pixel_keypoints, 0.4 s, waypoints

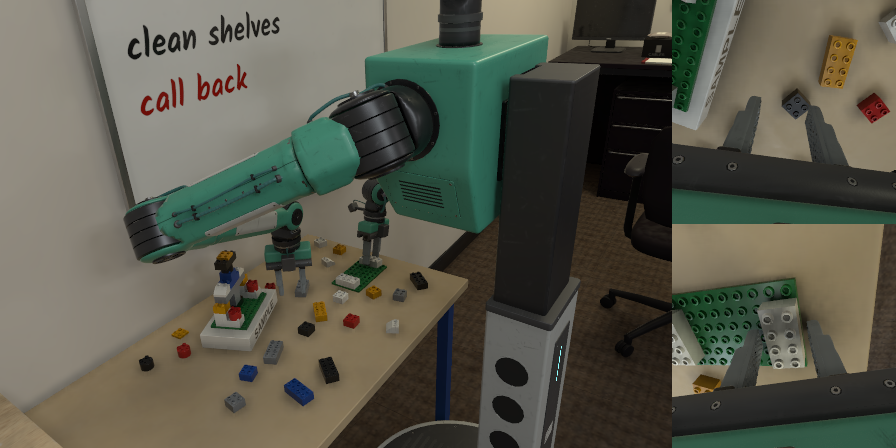R 107 105 1599, -7 97 25, 57 -17 81, 44. L -110 163 1313, 6 90 44, 99 -10 5, 44. Base. Camera 817, -6 -90 -43

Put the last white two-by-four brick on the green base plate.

R537486495528546495539539495 L451533500 B500500500
